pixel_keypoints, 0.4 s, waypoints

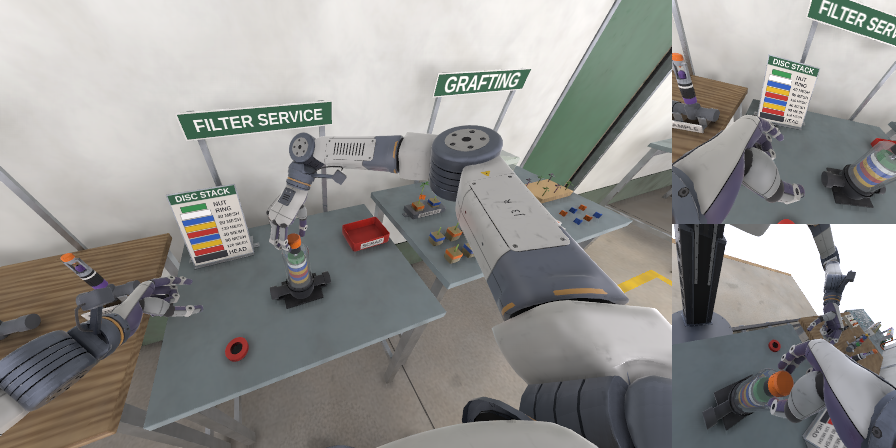R -110 40 584, 1 76 66, -58 54 -61, 45, tips 15 17 125, 24 76 125, 6 77 125, -10 41 64, -22 40 58. L -333 162 514, 59 17 79, 63 51 -59, 50, tips 15 -2 124, 15 -92 125, 6 -43 74, -10 -40 66, -22 -39 59. Base. Camera 649, 0 -76 -65

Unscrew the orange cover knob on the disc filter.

R450465499470521467444522532t500500500i500501500m500500500r500500501l501499502 L285611500t500500500i500500500m500500501r500500500l500500500 B500500500
